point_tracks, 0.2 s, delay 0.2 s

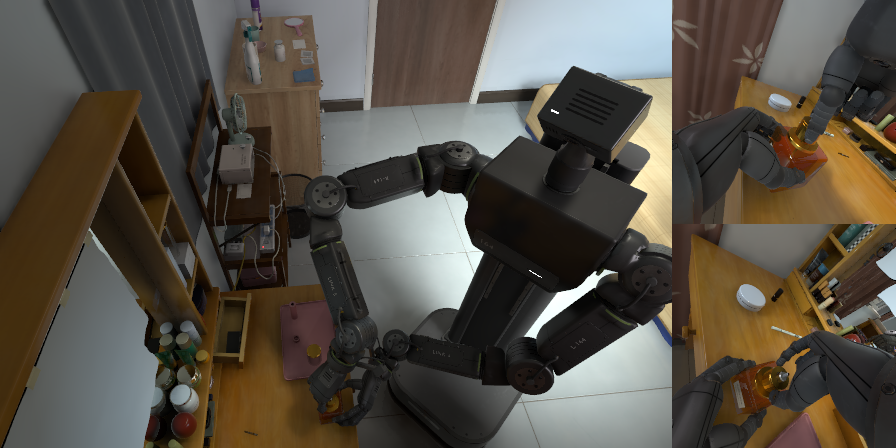R -17 399 928, 0 64 77, -70 54 -46, 20, tips 9 17 104, 20 61 106, 6 38 53, -8 35 48, -18 33 43. L 0 427 968, -90 36 23, -13 -74 66, 52, tips 13 -10 105, 18 -75 107, 4 -74 106, -10 -75 102, -23 -72 92. Base. Camera 1805, 0 -66 -75
0: (327.0, 379.9, 0.836)
1: (333.8, 391.7, 0.938)
2: (321.4, 404.5, 0.919)
3: (0.009, 0.017, 0.104)
4: (0.020, 0.061, 0.106)
5: (0.006, 0.038, 0.053)
6: (-0.008, 0.035, 0.048)
7: (-0.018, 0.033, 0.043)
10: (381.8, 388.9, 0.940)
11: (333.0, 387.2, 0.992)
12: (336.9, 418.5, 0.944)
13: (0.013, -0.010, 0.105)
14: (0.018, -0.075, 0.107)
15: (0.004, -0.074, 0.106)
16: (-0.010, -0.075, 0.102)
17: (-0.023, -0.072, 0.092)
base: (0.000, 0.000, 0.000)

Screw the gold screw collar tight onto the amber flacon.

0: (327.3, 379.2, 0.838)
1: (328.9, 388.5, 0.943)
2: (327.2, 407.5, 0.916)
3: (0.011, 0.015, 0.104)
4: (0.015, 0.062, 0.105)
5: (0.006, 0.036, 0.059)
6: (-0.008, 0.033, 0.051)
7: (-0.018, 0.032, 0.047)
10: (381.8, 389.3, 0.941)
11: (333.4, 390.6, 0.987)
12: (336.5, 415.4, 0.950)
13: (0.012, -0.052, 0.091)
14: (0.017, -0.063, 0.108)
15: (0.004, -0.053, 0.103)
16: (-0.010, -0.068, 0.102)
17: (-0.024, -0.073, 0.092)
